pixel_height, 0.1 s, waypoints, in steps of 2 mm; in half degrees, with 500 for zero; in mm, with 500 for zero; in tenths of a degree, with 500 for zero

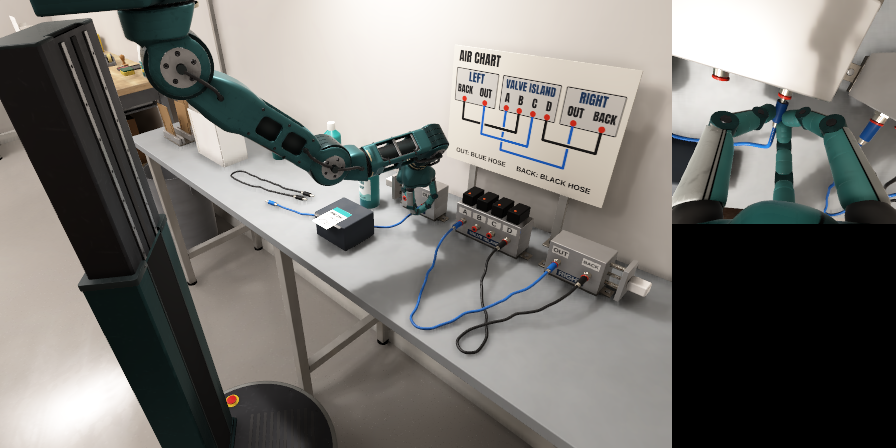R 179 658 1043, 10 99 5, 49 0 -87, 6, tips 0 -19 153, 6 3 148, -7 4 149. Base. Camera 1575, -4 55 83, 100 7 0

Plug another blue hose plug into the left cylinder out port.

R421205460502501498523t500536477i472484473m529483473 B500500500
